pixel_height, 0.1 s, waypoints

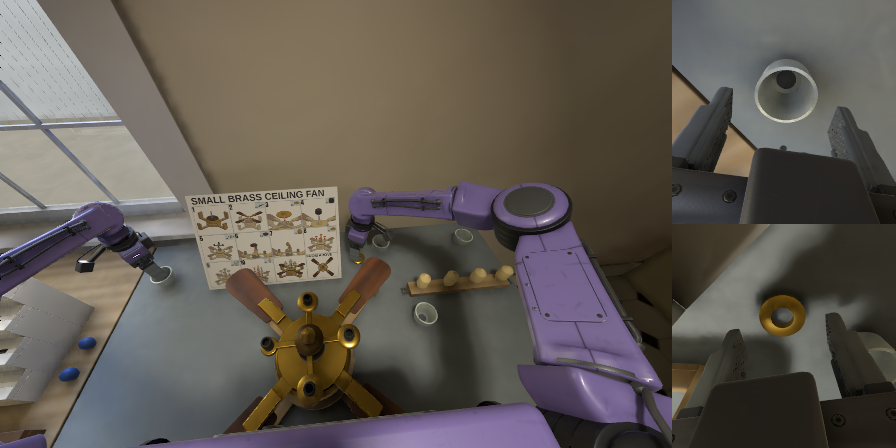R 76 616 439, 0 100 0, 41 0 91, 67. L -549 588 352, 0 100 1, 78 1 -63, 82. Base. Camera 672, 0 75 67, 100 0 0

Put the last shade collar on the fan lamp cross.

R358249050500500500500 L152266084 B500500500
